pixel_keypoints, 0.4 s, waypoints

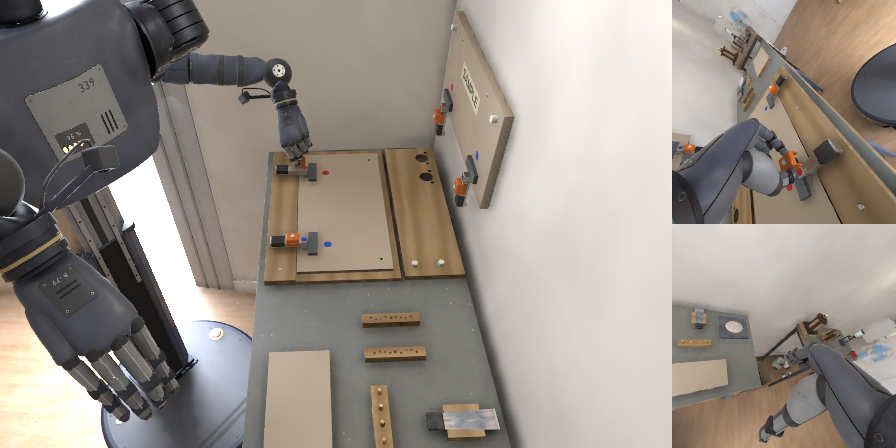R -216 140 537, 1 69 72, 77 45 -44, 96, tips 15 -12 123, 21 106 124, 4 106 125, -13 107 122, -28 104 102. L -97 -170 1339, 31 65 70, -4 -72 69, 9, tips 15 -31 124, 16 -64 125, 6 -45 63, -10 -42 56, -22 -42 51. Base. Camera 1783, -1 -69 -72

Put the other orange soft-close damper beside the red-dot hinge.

R256593500 L440350511458400508457407513t501487497i502513496m500500500r500501501l500500500 B500500500
